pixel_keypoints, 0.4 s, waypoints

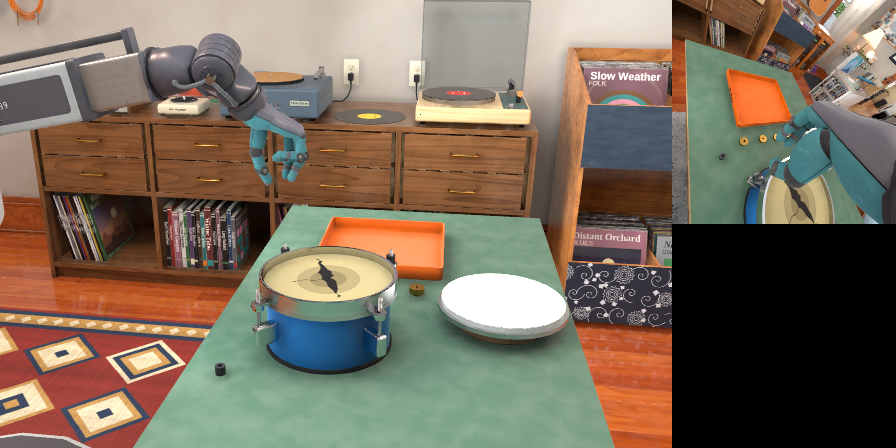R -99 -84 1223, 0 94 35, 82 -20 54, 26, tips 15 27 122, 24 68 123, 6 68 122, -8 32 78, -18 32 70. Base. Camera 592, 0 -94 -35

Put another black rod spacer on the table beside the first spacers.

R446406500435512497460502502t500500500i500500500m500499500r500500500l500500500 B500500500
